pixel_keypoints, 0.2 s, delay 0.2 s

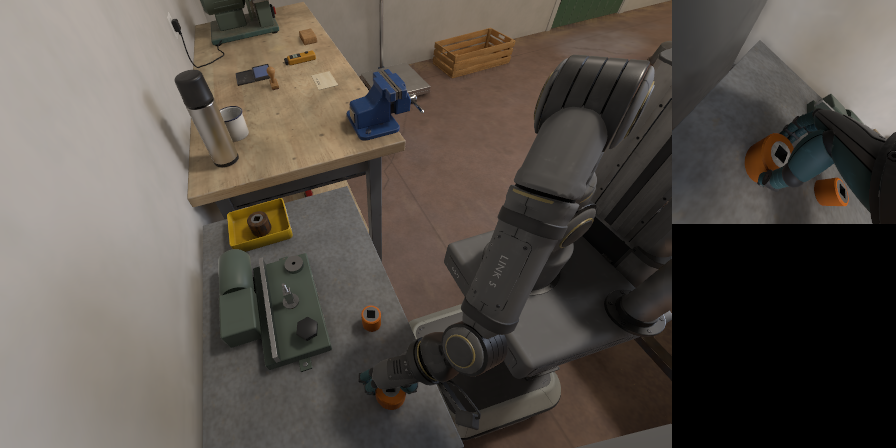R 94 291 570, 10 64 76, -99 2 12, 51, tips 13 5 105, 18 68 105, 4 69 105. Base. Camera 672, -11 -64 -76

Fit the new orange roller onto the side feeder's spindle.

R554691394569729413535727411t501522497i499486498m500491498 B500500500
